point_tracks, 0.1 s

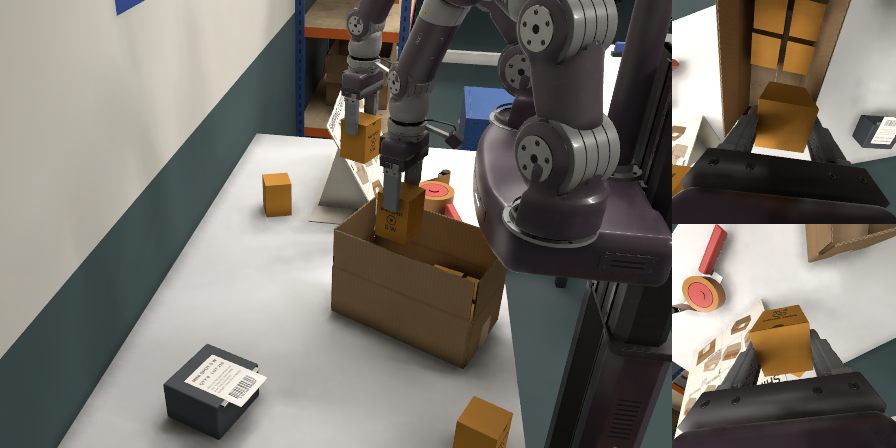R 56 -224 1505, -2 86 51, -57 41 -71, 65. L 122 -52 1255, -2 87 50, -56 40 -72, 65. Base. Camera 1630, 3 -86 -51
0: (362.4, 70.1, 1.444)
1: (370.1, 116.9, 1.535)
2: (349.6, 128.4, 1.475)
10: (405.3, 135.3, 1.194)
11: (389.0, 204.0, 1.224)
12: (411.4, 187.0, 1.285)
base: (0.000, 0.000, 0.000)

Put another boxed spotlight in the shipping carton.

0: (362.3, 69.9, 1.444)
1: (369.1, 117.2, 1.533)
2: (350.5, 127.6, 1.478)
10: (403.3, 162.4, 1.221)
11: (388.4, 228.1, 1.253)
12: (408.3, 212.0, 1.309)
